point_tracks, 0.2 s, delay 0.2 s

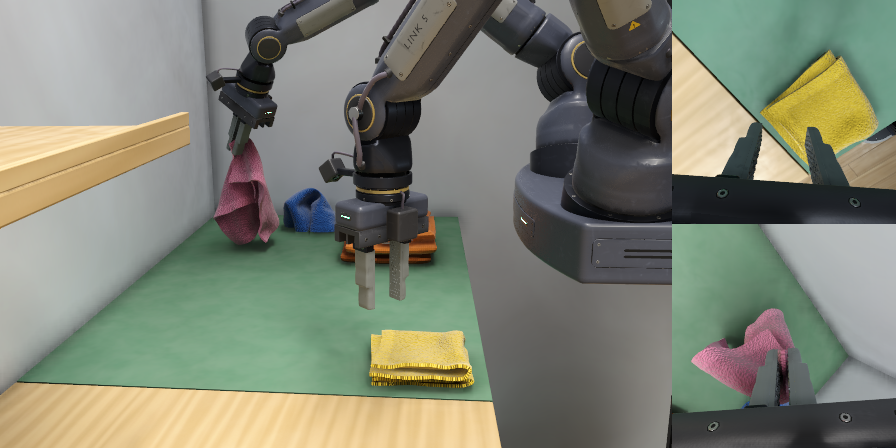R -196 -152 1381, -32 80 52, -67 -57 47, 7. L 57 86 870, 2 97 25, 78 -17 60, 40. Base. Camera 1192, -2 -97 -25
0: (250.2, 90.3, 1.319)
1: (238.8, 148.9, 1.374)
2: (230.4, 141.6, 1.387)
10: (381.5, 197.2, 0.839)
11: (399.1, 287.3, 0.888)
12: (362.9, 298.3, 0.852)
base: (0.000, 0.000, 0.000)

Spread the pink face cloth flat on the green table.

0: (254.3, 73.6, 1.265)
1: (243.5, 136.2, 1.318)
2: (234.3, 129.0, 1.332)
10: (381.5, 197.3, 0.839)
11: (399.2, 287.3, 0.887)
12: (362.9, 298.4, 0.852)
